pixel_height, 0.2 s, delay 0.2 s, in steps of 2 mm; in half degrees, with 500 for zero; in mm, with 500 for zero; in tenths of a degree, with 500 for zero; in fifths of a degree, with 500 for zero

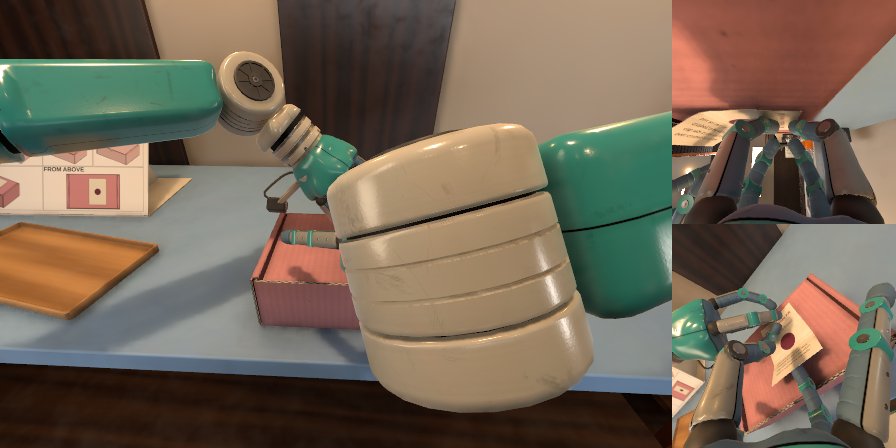R 46 177 257, 5 54 84, -3 84 -54, 29, tips 0 -21 123, 96 0 109, 0 21 124, -96 0 109. L 55 195 344, 72 69 -2, -45 49 74, 19, tips 0 16 123, 16 0 123, 0 -16 123, -16 0 123. Base. Head 2 31. Camera 1127, 0 52 85, 100 0 0

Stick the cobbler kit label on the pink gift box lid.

R378239475500500500500t500500499i501500499m500500499r501500501 L375213466500500500516t500517505i519500505m500499500r500500499 B500500500 E501499
